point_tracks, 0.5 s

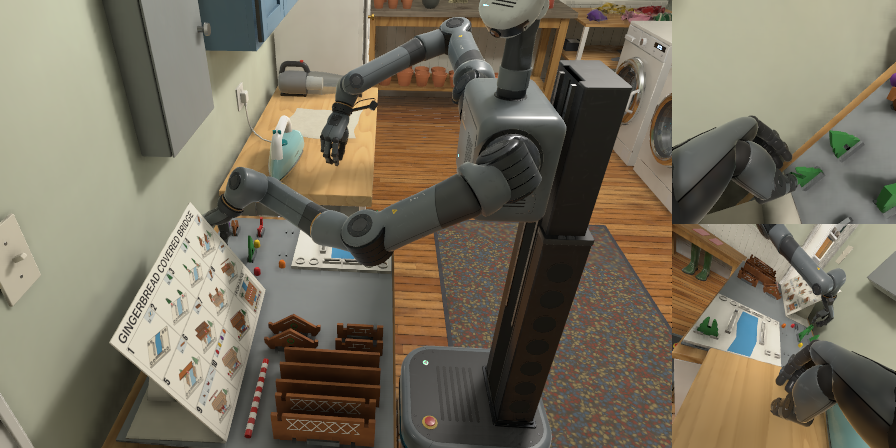R 4 -206 1543, 1 82 57, -50 49 -71, 18, tips 17 29 124, 25 64 125, 6 64 125, -13 40 66. L -315 66 1268, -1 89 45, 100 5 -8, 18, tips 17 -30 124, 25 -64 124, 6 -64 124, -13 -40 67. Base. Camera 1638, -1 -83 -56
0: (335.9, 121.4, 1.475)
1: (339.3, 155.0, 1.556)
2: (333.2, 159.9, 1.529)
3: (0.017, 0.029, 0.124)
4: (0.025, 0.064, 0.125)
5: (0.006, 0.064, 0.125)
6: (-0.013, 0.040, 0.066)
10: (207.8, 206.3, 1.214)
11: (219.8, 249.0, 1.267)
12: (205.4, 248.2, 1.270)
13: (0.017, -0.030, 0.124)
14: (0.025, -0.064, 0.124)
15: (0.006, -0.064, 0.124)
16: (-0.013, -0.040, 0.067)
base: (0.000, 0.000, 0.000)

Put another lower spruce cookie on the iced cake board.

0: (335.9, 121.3, 1.475)
1: (339.3, 155.0, 1.556)
2: (333.1, 159.9, 1.529)
4: (0.025, 0.065, 0.125)
6: (-0.013, 0.041, 0.066)
10: (209.9, 216.1, 1.232)
11: (221.8, 258.0, 1.284)
12: (207.6, 257.2, 1.287)
14: (0.025, -0.065, 0.124)
